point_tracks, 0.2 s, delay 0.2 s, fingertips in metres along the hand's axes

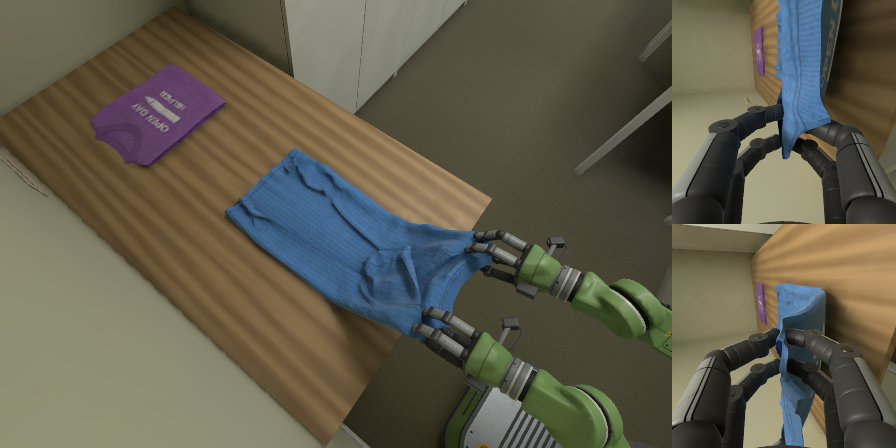R 283 45 691, -73 -36 58, 29 60 74, 0, tips 19 -9 144, 18 8 143, -18 8 144, -18 -8 144. L 162 184 626, -73 -36 58, 29 60 75, 0, tips 18 8 144, 18 -6 144, -18 -8 144, -18 9 144. Base. Camera 1576, 1 -41 -91
0: (536.8, 271.3, 0.622)
1: (473.8, 242.2, 0.684)
2: (473.6, 247.7, 0.699)
3 thumb: (0.019, -0.009, 0.144)
4 index: (0.018, 0.008, 0.143)
5 middle: (-0.018, 0.008, 0.144)
6 ring: (-0.018, -0.008, 0.144)
10: (486.9, 361.0, 0.557)
11: (423.1, 324.3, 0.633)
12: (422.0, 320.2, 0.619)
13 thumb: (0.018, 0.008, 0.144)
14 index: (0.018, -0.006, 0.144)
15 middle: (-0.018, -0.008, 0.144)
16 ring: (-0.018, 0.009, 0.144)
base: (0.000, 0.000, 0.000)

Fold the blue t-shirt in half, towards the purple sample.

0: (539.8, 256.3, 0.586)
1: (472.8, 232.7, 0.662)
2: (474.1, 239.0, 0.675)
3 thumb: (0.019, 0.015, 0.130)
4 index: (0.018, -0.026, 0.121)
5 middle: (-0.018, -0.026, 0.120)
6 ring: (-0.018, 0.026, 0.121)
10: (486.6, 349.8, 0.521)
11: (421.4, 317.3, 0.609)
12: (418.8, 311.9, 0.596)
13 thumb: (0.018, -0.016, 0.129)
14 index: (0.018, 0.028, 0.120)
15 middle: (-0.018, 0.029, 0.119)
16 ring: (-0.018, -0.028, 0.119)
